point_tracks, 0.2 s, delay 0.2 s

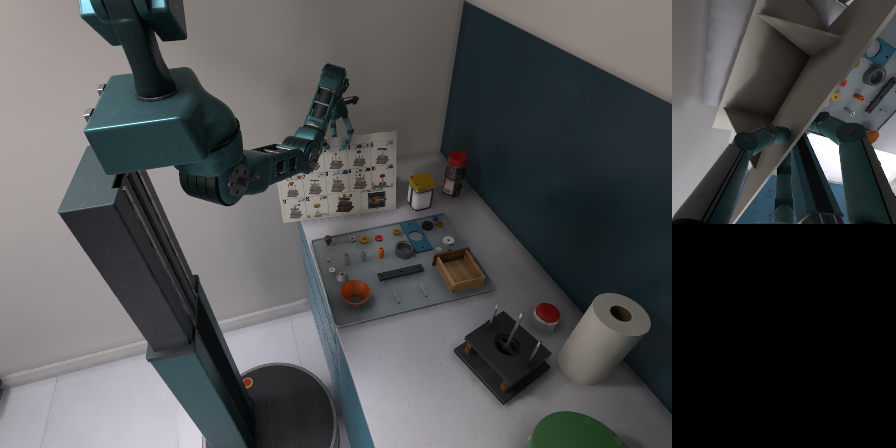R -2 -275 1340, 6 81 58, 12 57 -81, 26, tips 0 1 148, 27 15 154, -28 16 154. Base. Camera 991, -4 -73 -68
0: (332.0, 105.9, 1.270)
1: (333.5, 138.3, 1.358)
2: (335.1, 143.9, 1.321)
3: (0.000, 0.001, 0.148)
4: (0.027, 0.015, 0.154)
5: (-0.028, 0.016, 0.154)
base: (0.000, 0.000, 0.000)

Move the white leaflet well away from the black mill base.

0: (331.1, 106.5, 1.306)
1: (332.2, 137.1, 1.398)
2: (333.9, 143.1, 1.361)
3: (0.000, 0.014, 0.139)
4: (0.021, 0.012, 0.152)
5: (-0.022, 0.011, 0.152)
